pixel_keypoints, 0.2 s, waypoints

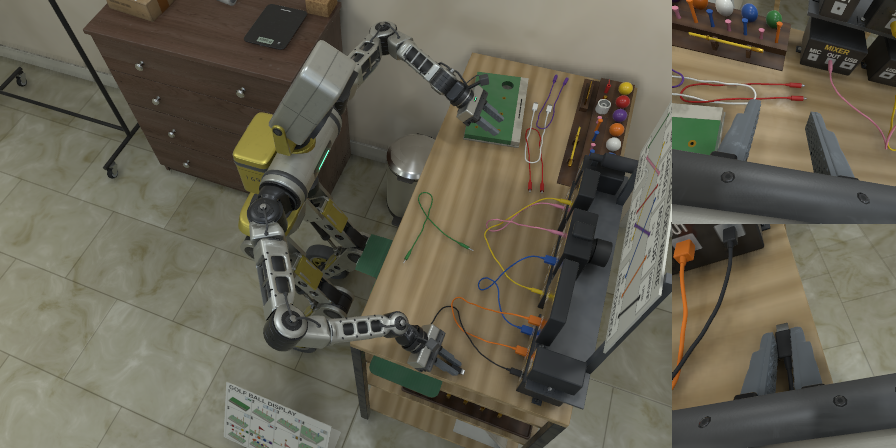R 306 370 1466, 78 57 25, -43 78 -46, 15. L 472 -292 1667, 80 54 26, -39 79 -47, 45. Base. Camera 2292, -7 -53 -84

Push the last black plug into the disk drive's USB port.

R581674496617705494614716499
